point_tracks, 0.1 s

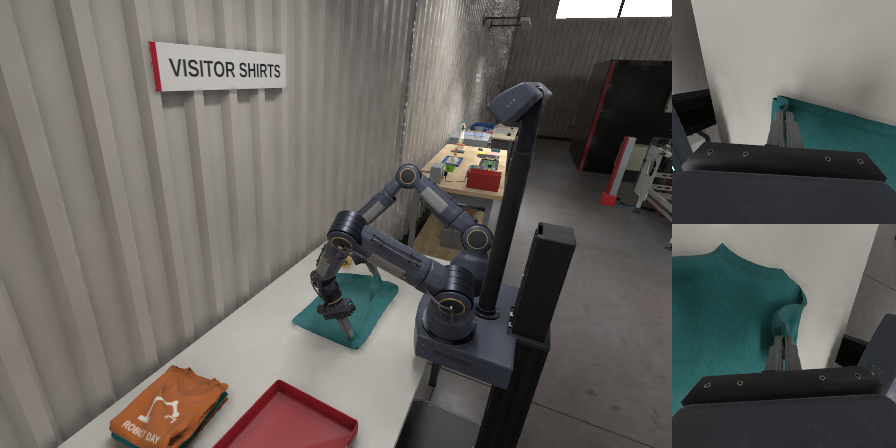R 169 211 1552, 45 85 25, 87 -36 -35, 3. L 46 382 1263, 40 91 12, -78 27 56, 2. Base. Camera 889, 4 -92 -39
0: (362.3, 248.7, 1.521)
1: (372.0, 272.9, 1.555)
2: (376.8, 271.2, 1.548)
10: (334.2, 302.0, 1.248)
11: (345.6, 332.5, 1.269)
12: (350.7, 331.8, 1.257)
base: (0.000, 0.000, 0.000)

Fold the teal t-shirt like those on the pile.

0: (364.7, 249.1, 1.518)
1: (374.5, 273.4, 1.552)
2: (379.4, 271.7, 1.544)
10: (336.9, 302.9, 1.245)
11: (348.6, 333.4, 1.265)
12: (353.2, 332.8, 1.254)
base: (0.011, 0.001, 0.000)
